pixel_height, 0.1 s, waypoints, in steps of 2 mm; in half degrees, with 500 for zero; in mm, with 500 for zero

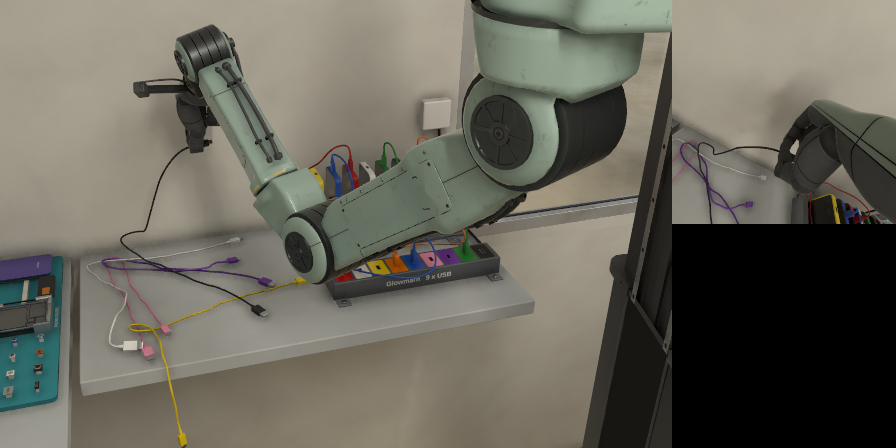R -253 524 1274, -5 99 14, -21 -15 97, 0, tips 23 49 129, 25 62 132, 8 54 76, -13 52 67. Camera 1612, 0 47 88, 100 1 0

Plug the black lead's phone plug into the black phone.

R193144547499502499500t505528479i507472475m500499500r500500500
